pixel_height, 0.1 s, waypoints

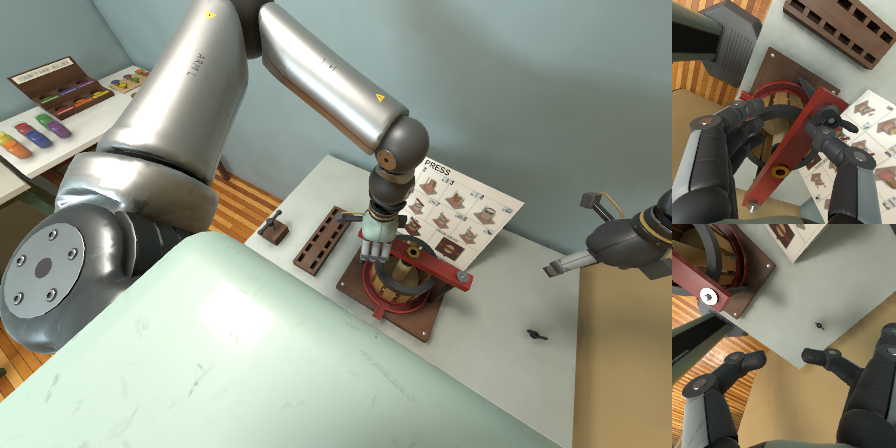R 460 429 164, -1 100 0, 97 1 23, 36, tips 0 -28 129, 23 102 129, 0 26 131, -23 103 129. L 95 520 266, 0 100 0, 13 0 99, 48, tips 0 35 145, 23 -31 147, 0 -31 147, -23 -31 147. Base. Camera 801, 0 85 53, 100 0 0

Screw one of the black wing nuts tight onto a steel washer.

R565267372500500500501t500500500i500500499m500500500r500501500 L365239280499482500498t500498499i500500500m500500500r500499500 B501500500
